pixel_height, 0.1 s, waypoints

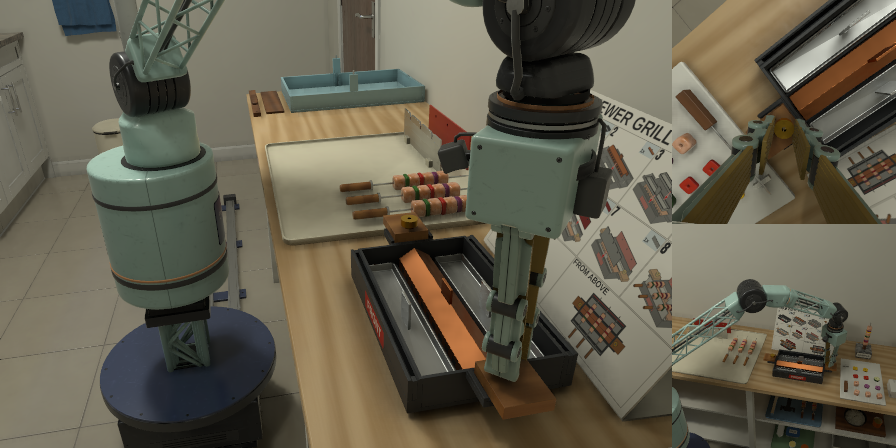R 170 380 454, 0 100 0, 56 0 83, 27. Base. Camera 482, -1 45 89, 100 3 0

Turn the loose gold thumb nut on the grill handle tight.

R509345102501501500473 B501500500
